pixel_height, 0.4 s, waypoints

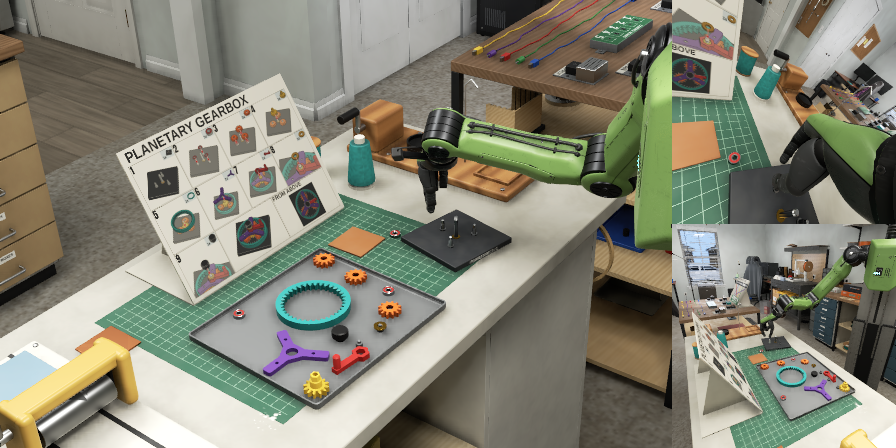R 121 983 1695, 0 100 0, -3 0 100, 8, tips 15 30 124, 15 64 126, 7 43 74, -10 40 66. Base. Camera 1060, -3 52 86, 100 6 0

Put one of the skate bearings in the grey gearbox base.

R402206065501474500492t501508498i501491498m500500499r500500499 B500500500
